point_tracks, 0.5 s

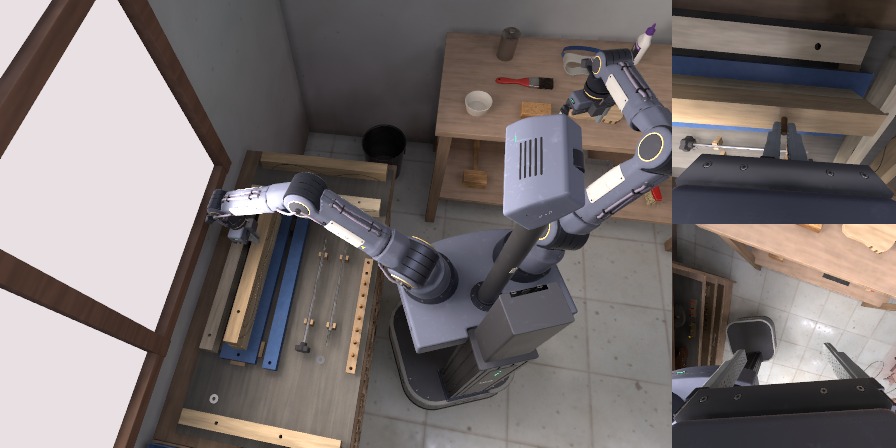R 701 -295 1331, 9 45 89, 98 -22 1, 110. L -264 47 1511, 30 46 83, 19 -88 43, 8. Base. Camera 1517, -9 -45 -89
0: (594.3, 92.1, 1.224)
1: (555.5, 126.1, 1.330)
2: (599.1, 116.3, 1.331)
10: (237.4, 220.2, 1.411)
11: (255.9, 233.5, 1.517)
12: (253.6, 241.3, 1.505)
base: (0.000, 0.000, 0.000)

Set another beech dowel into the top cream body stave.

0: (594.3, 92.1, 1.224)
1: (555.6, 126.1, 1.330)
2: (599.1, 116.3, 1.331)
10: (238.5, 222.2, 1.422)
11: (257.6, 232.6, 1.532)
12: (253.8, 245.7, 1.512)
